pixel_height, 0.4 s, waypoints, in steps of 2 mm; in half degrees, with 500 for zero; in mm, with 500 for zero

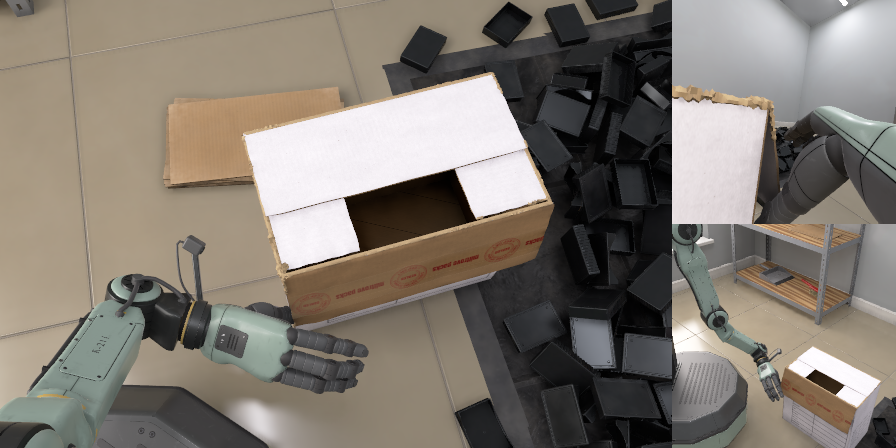R -9 852 180, 73 66 14, 62 -57 -55, 115, tips 19 -13 147, 27 125 149, 5 126 150, -16 126 145. Camera 1114, 1 93 38, 100 -1 0

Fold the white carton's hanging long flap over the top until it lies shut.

R338362137500500501500t500501500i500500500m500500500r500500500
